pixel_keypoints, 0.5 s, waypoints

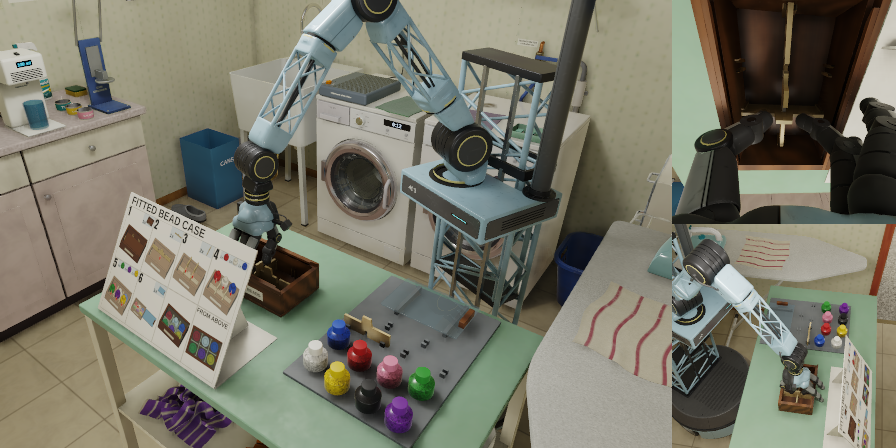R -200 97 1375, -4 88 47, -59 36 -72, 31, tips 0 -28 176, 30 105 171, 0 26 178, -30 105 171. Camera 1670, 1 -86 -51

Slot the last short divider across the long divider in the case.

R417478494426534496411547492t500500500i500516490m500500500r500515491
